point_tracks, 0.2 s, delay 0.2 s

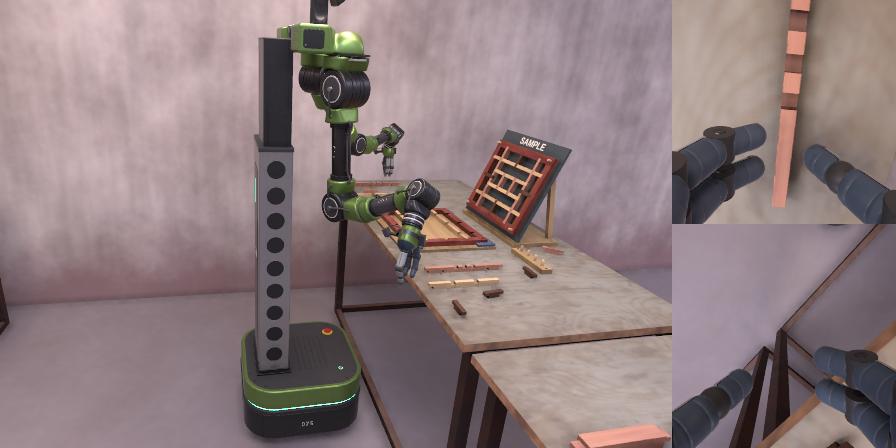R 198 147 1380, -5 94 34, 50 -27 82, 39, tips 0 -29 145, 12 27 147, -12 27 147. L 268 -274 2565, -5 94 34, -22 -35 91, 23, tips 0 21 145, 12 -20 146, -12 -19 146. Base. Camera 677, 5 -94 -34
0: (408.6, 235.3, 1.339)
1: (400.2, 278.0, 1.356)
2: (408.1, 270.6, 1.404)
3: (0.000, -0.029, 0.145)
4: (0.012, 0.027, 0.147)
5: (-0.012, 0.027, 0.147)
10: (387.4, 149.2, 2.523)
11: (384.1, 170.5, 2.584)
12: (386.7, 172.6, 2.545)
13: (0.000, 0.021, 0.145)
14: (0.012, -0.020, 0.146)
15: (-0.012, -0.019, 0.146)
base: (0.000, 0.000, 0.000)

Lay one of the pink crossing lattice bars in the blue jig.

0: (408.7, 235.3, 1.338)
1: (400.2, 278.0, 1.356)
2: (408.1, 270.6, 1.404)
10: (387.3, 150.9, 2.526)
11: (384.0, 172.2, 2.587)
12: (386.5, 174.2, 2.548)
15: (-0.012, -0.020, 0.146)
